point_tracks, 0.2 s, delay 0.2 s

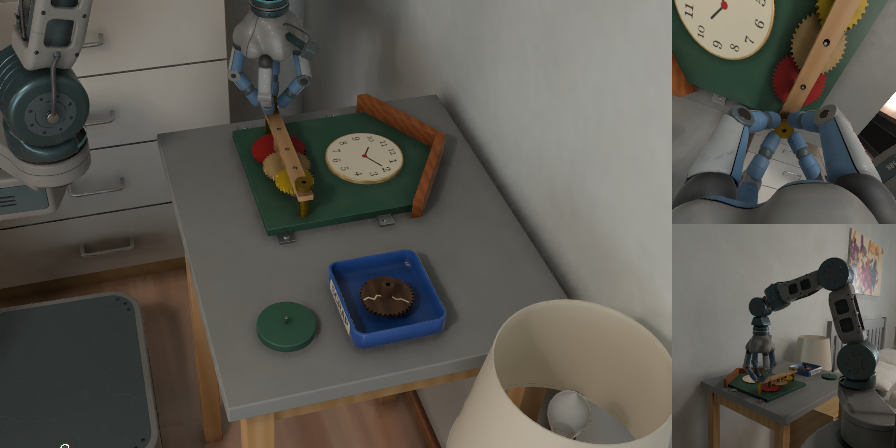R -106 -204 1503, -4 74 67, -100 -8 3, 21, tips 0 -19 157, 20 0 157, 0 20 157, -20 0 157. Base. Camera 937, 4 -74 -67
0: (268.5, 30.4, 1.422)
1: (281.8, 97.0, 1.503)
2: (256.5, 95.0, 1.504)
3: (0.000, -0.019, 0.157)
4: (0.020, 0.000, 0.157)
5: (0.000, 0.020, 0.157)
6: (-0.020, 0.000, 0.157)
base: (0.000, 0.000, 0.000)

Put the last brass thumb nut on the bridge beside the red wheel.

0: (268.3, 31.2, 1.423)
1: (272.9, 100.8, 1.496)
2: (265.3, 92.5, 1.512)
3: (0.000, -0.008, 0.152)
4: (0.003, 0.001, 0.148)
5: (0.000, 0.002, 0.148)
6: (-0.004, 0.001, 0.149)
